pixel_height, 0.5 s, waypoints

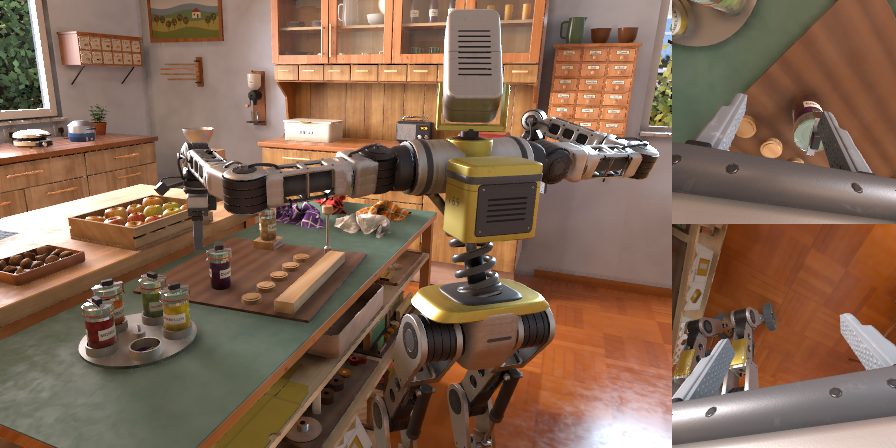R 577 327 1516, 0 100 0, 96 0 28, 110. L -339 392 1212, -4 100 -1, -26 0 97, 74. Base. Camera 555, 0 28 96, 100 -1 0

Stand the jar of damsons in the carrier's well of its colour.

R525189228 L217233156502489496500 B500500500
